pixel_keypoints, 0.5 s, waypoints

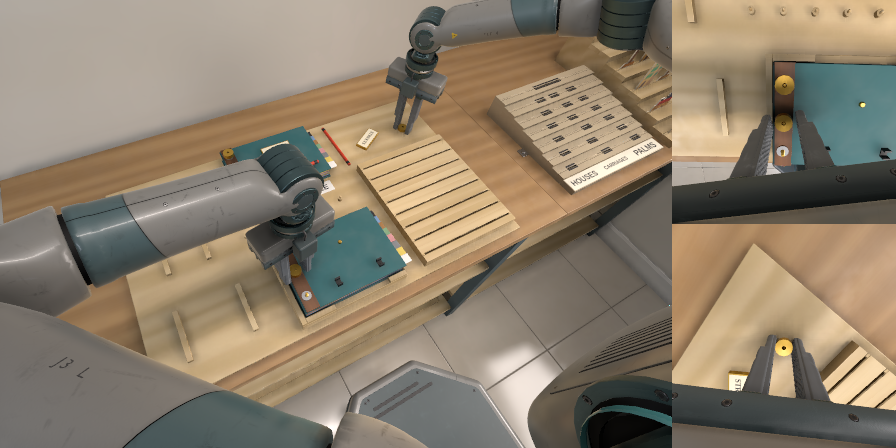R 177 -258 972, -6 53 85, 85 48 -24, 23. L -74 84 674, -6 53 84, 79 -49 36, 33. Base. Camera 695, 6 -53 -84

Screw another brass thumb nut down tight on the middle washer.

R575293478561349477569353483 L453512478467552480446574482 B500500500
